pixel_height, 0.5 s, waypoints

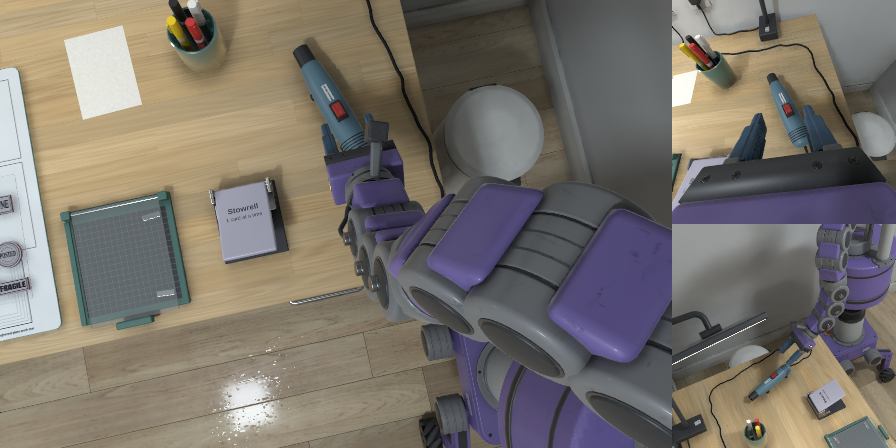R 27 761 203, -19 64 75, 97 0 24, 53. Camera 914, 1 100 9, 100 -1 0

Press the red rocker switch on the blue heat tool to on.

R350137156500500500541
